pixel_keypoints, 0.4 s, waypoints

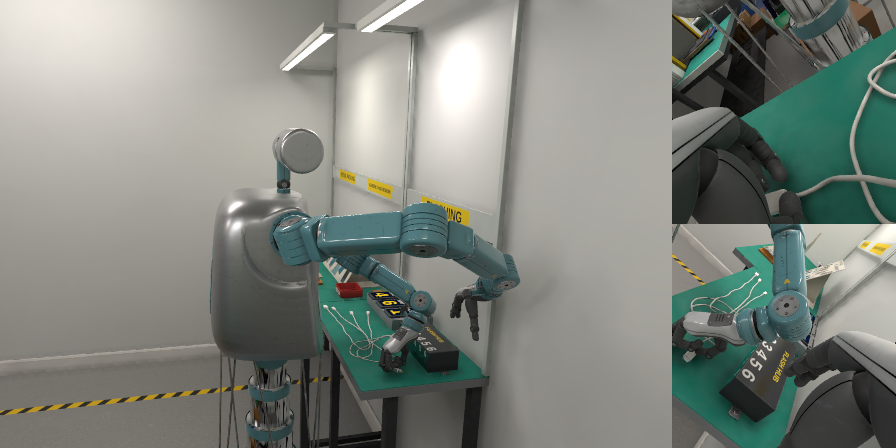R 342 267 1264, -5 95 30, -22 -30 93, 96, tips 15 -12 123, 21 106 124, 4 106 125. L 174 442 1433, 1 98 22, 80 -14 59, 5, tips 18 -33 107, 18 -61 108, 6 -44 74. Base. Camera 706, 2 -98 -19

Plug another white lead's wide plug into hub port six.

R633586500 L557664500560717502553722498t500500500i500501500m500500500 B500500500
